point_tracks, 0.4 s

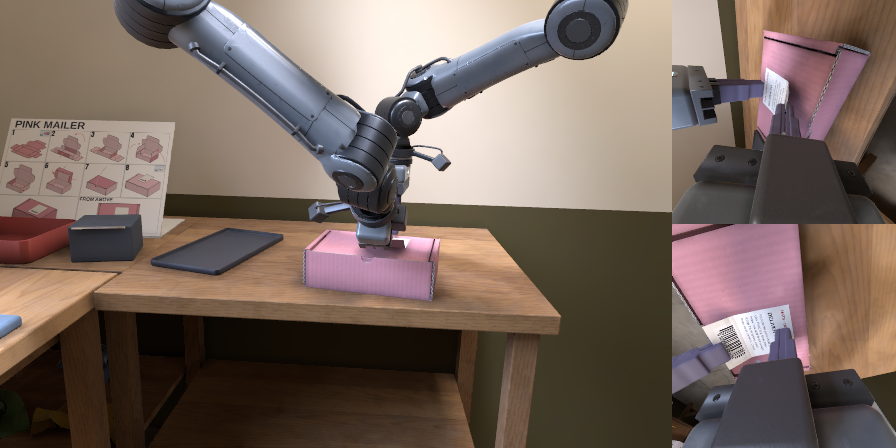R 106 6 980, -4 97 24, 25 -22 94, 0. L 83 25 890, 19 39 90, -16 92 -36, 0. Base. Camera 1130, 2 -97 -24
0: (394.0, 163.7, 0.951)
1: (389.2, 227.3, 0.971)
2: (390.8, 224.9, 0.990)
10: (374.3, 209.0, 0.782)
11: (381.6, 242.7, 0.887)
12: (383.1, 231.9, 0.894)
base: (0.000, 0.000, 0.000)

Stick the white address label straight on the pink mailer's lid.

0: (391.6, 171.8, 0.956)
1: (387.6, 235.0, 0.975)
2: (389.2, 232.5, 0.994)
10: (374.4, 210.7, 0.782)
11: (381.7, 244.3, 0.887)
12: (383.2, 233.6, 0.894)
